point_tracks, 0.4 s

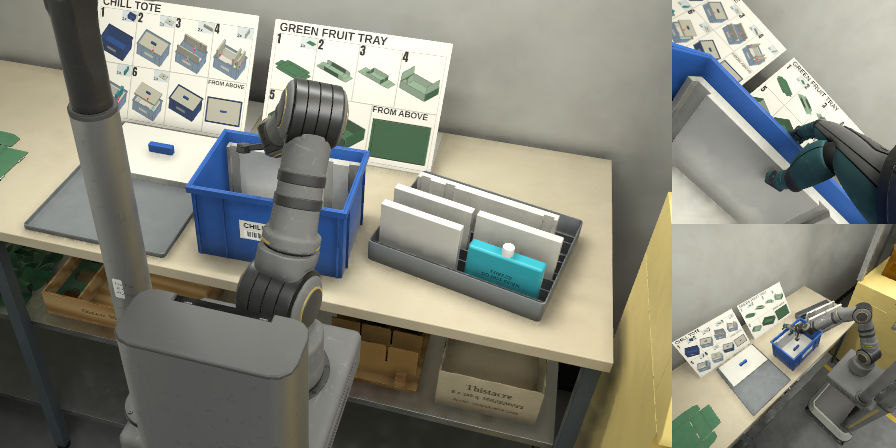R -88 -138 1562, 1 56 83, 23 -81 55, 49, tips 13 24 105, 20 86 105, 5 87 103. Base. Camera 1885, 2 -77 -63
0: (288.6, 116.5, 1.462)
1: (287.7, 168.9, 1.543)
2: (296.5, 143.4, 1.580)
3: (0.013, 0.024, 0.105)
4: (0.020, 0.086, 0.105)
5: (0.005, 0.087, 0.103)
base: (0.000, 0.000, 0.000)

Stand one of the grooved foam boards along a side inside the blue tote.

0: (288.4, 117.2, 1.462)
1: (287.9, 168.4, 1.544)
2: (295.9, 145.1, 1.578)
3: (0.012, 0.026, 0.105)
4: (0.018, 0.079, 0.105)
5: (0.004, 0.078, 0.105)
